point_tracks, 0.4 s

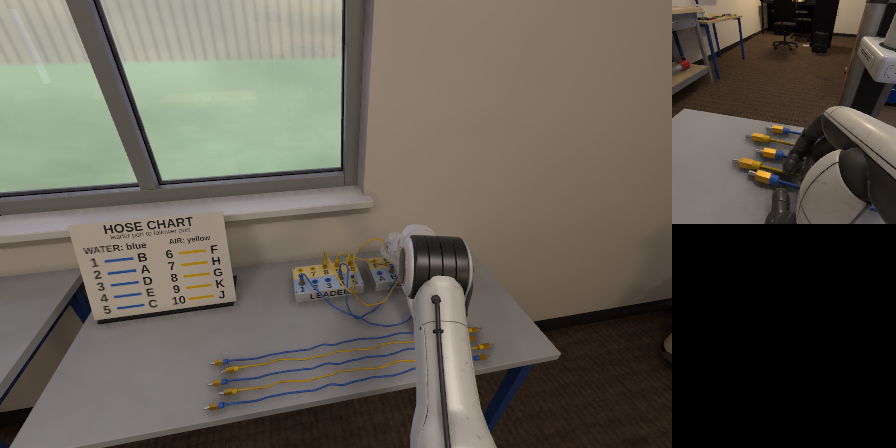R 349 311 918, 52 68 51, 10 55 -83, 11, tips 24 44 155, 25 90 157, 9 62 105, -14 57 94, -30 55 85. Base. Camera 775, 0 -83 -56
0: (437.1, 305.0, 0.856)
1: (449.1, 322.4, 0.931)
2: (453.3, 330.9, 0.905)
3: (0.024, 0.044, 0.155)
4: (0.025, 0.090, 0.157)
5: (0.009, 0.062, 0.105)
6: (-0.014, 0.057, 0.094)
7: (-0.030, 0.055, 0.085)
base: (0.000, 0.000, 0.000)

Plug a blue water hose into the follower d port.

0: (441.2, 305.2, 0.859)
1: (452.8, 322.6, 0.933)
2: (457.0, 330.9, 0.908)
4: (0.025, 0.089, 0.157)
6: (-0.014, 0.058, 0.093)
